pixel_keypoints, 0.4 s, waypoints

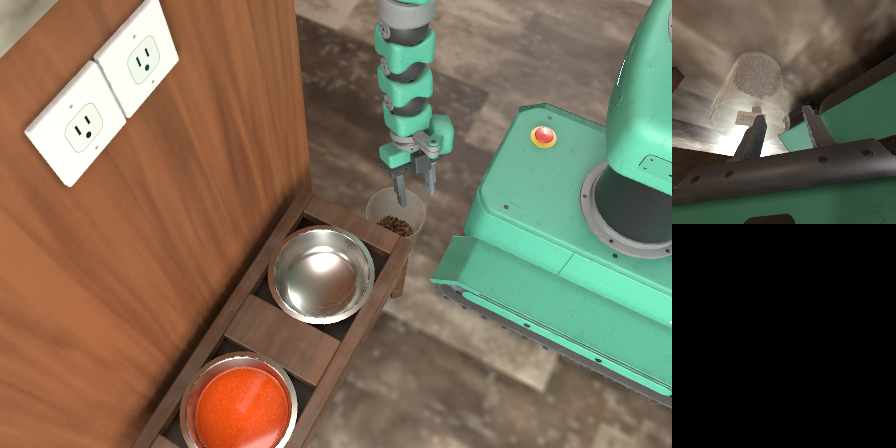R 156 -58 1235, 16 77 62, 91 -37 21, 52. Camera 1219, -1 -45 -89

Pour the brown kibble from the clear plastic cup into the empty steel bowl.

R575404521564489520597469519
